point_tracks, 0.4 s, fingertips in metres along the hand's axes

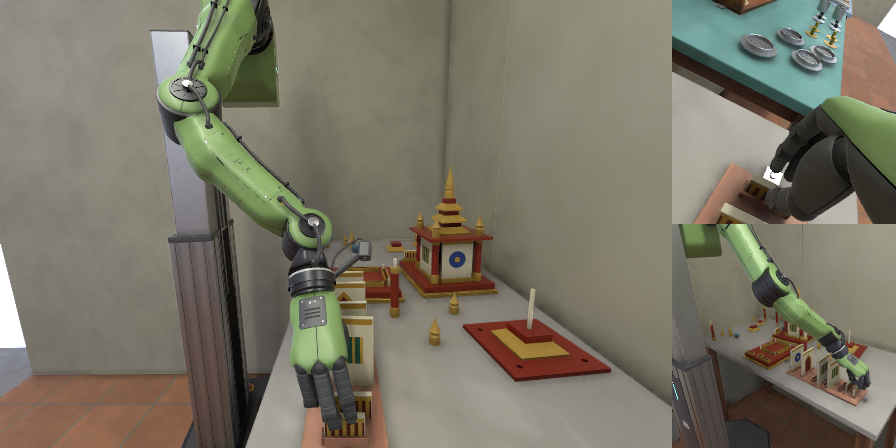R 9 223 375, 21 96 17, -3 18 -98, 15, tips 15 32 125, 23 62 125, 6 62 125, -10 40 66. Base. Camera 354, -3 -98 -19
0: (321.3, 314.6, 0.355)
1: (342.1, 392.8, 0.393)
2: (342.0, 414.5, 0.358)
3 thumb: (0.015, 0.032, 0.125)
4 index: (0.023, 0.062, 0.125)
5 middle: (0.006, 0.062, 0.125)
6 ring: (-0.010, 0.040, 0.066)
base: (0.000, 0.000, 0.000)

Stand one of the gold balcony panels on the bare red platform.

0: (321.5, 325.9, 0.356)
1: (342.1, 401.7, 0.395)
2: (341.7, 424.7, 0.360)
